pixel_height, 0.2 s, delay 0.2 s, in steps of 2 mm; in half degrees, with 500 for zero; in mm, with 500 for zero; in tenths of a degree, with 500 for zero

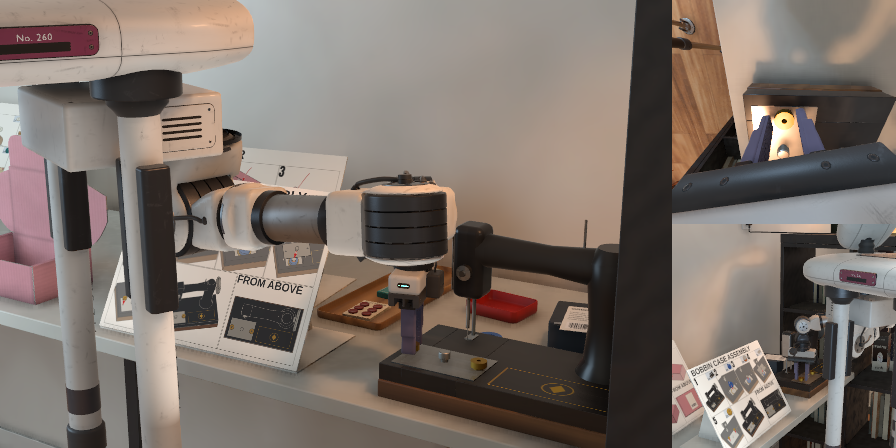R 114 577 1477, 0 100 0, 31 0 95, 32. Base. Camera 1505, 0 26 97, 100 0 0

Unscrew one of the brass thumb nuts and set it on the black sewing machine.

R411341463500600500500 B500500500
